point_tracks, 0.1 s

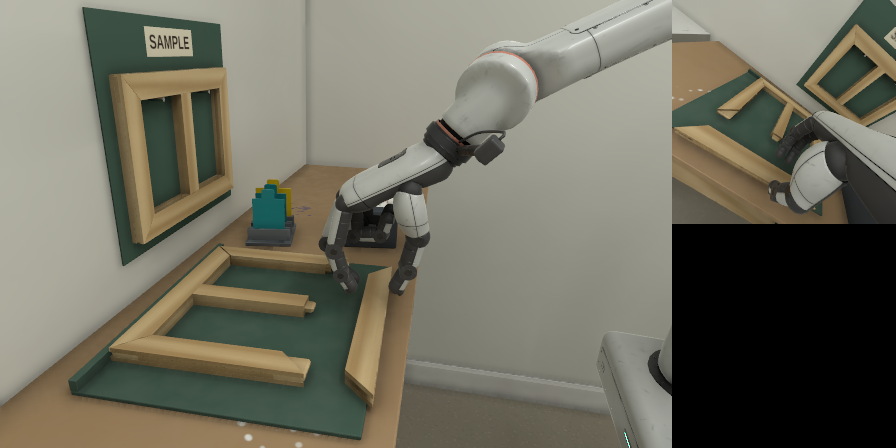R 52 75 642, -2 94 35, -98 -9 19, 41, tips 22 35 176, 34 97 178, 9 98 178, -14 57 94, -30 55 85. Base. Camera 1148, 2 -94 -35
0: (377.3, 193.7, 0.601)
1: (394.9, 280.1, 0.637)
2: (350.9, 275.1, 0.648)
3: (0.022, 0.035, 0.176)
4: (0.034, 0.097, 0.178)
5: (0.009, 0.098, 0.178)
6: (-0.014, 0.057, 0.094)
7: (-0.030, 0.055, 0.085)
base: (0.000, 0.000, 0.000)

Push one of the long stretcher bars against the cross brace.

0: (378.6, 196.8, 0.604)
1: (396.9, 282.4, 0.640)
2: (352.9, 278.2, 0.650)
3: (0.021, 0.036, 0.176)
5: (0.009, 0.097, 0.178)
6: (-0.014, 0.056, 0.093)
